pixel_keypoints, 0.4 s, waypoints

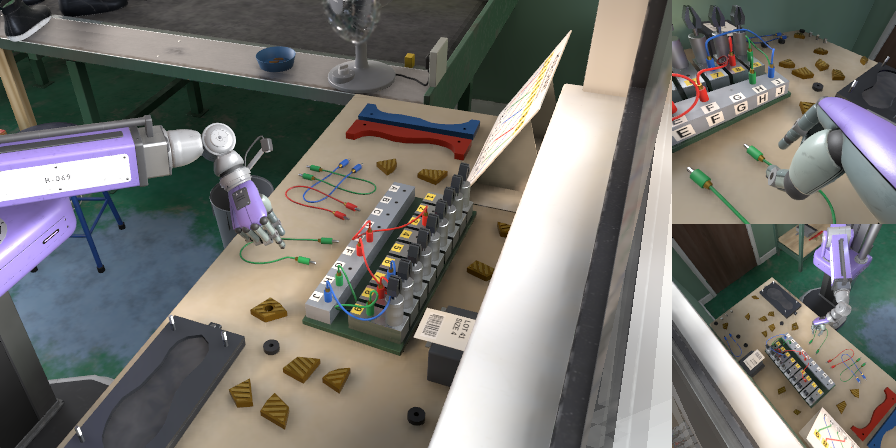R -115 27 1446, 52 63 58, 8 64 -76, 9, tips 15 28 122, 15 67 123, 6 36 86, -9 32 79, -18 32 71. Base. Camera 962, -4 -79 -61

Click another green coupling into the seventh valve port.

R402461523444515501442526505t500500500i501501501m500500500r500500499l500500501 B500500500
